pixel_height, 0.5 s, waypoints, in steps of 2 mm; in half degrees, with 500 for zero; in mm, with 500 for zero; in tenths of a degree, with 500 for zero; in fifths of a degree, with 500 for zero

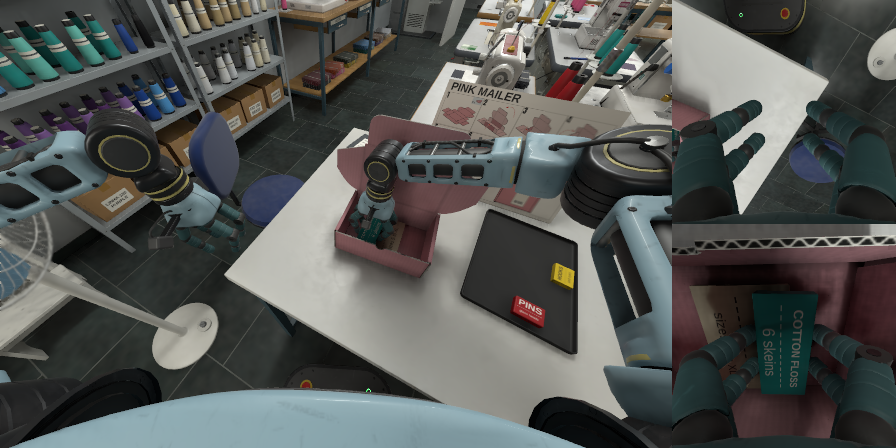R 97 498 359, 0 100 0, -92 0 40, 45, tips 19 -30 131, 19 31 131, -19 30 131, -19 -31 131. L -224 380 246, 17 98 -1, -98 17 6, 40, tips 19 28 131, 19 -28 131, -19 -27 131, -19 28 131. Base. Head 3 53. Camera 1331, 0 80 60, 100 0 0

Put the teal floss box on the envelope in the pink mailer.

R370229413500500500486t500505499i500492499m500492498r500508499 L224239475500500500501t500500500i500500500m500500500r500500500 B500500500 E500499
